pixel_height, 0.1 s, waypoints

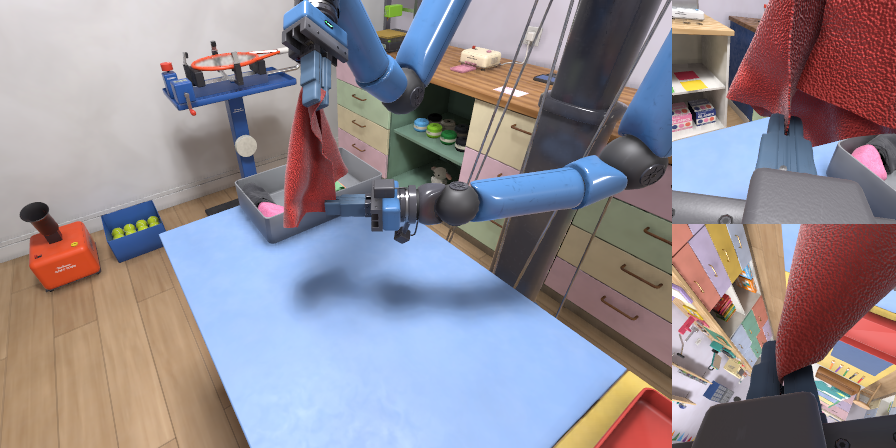R -36 184 535, -2 67 -74, 63 58 51, 7. L -20 391 556, -99 6 10, 10 0 99, 2. Base. Camera 607, -2 62 79, 100 3 0

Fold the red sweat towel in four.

R314098422500500500499 L333204220498501498498 B500500500
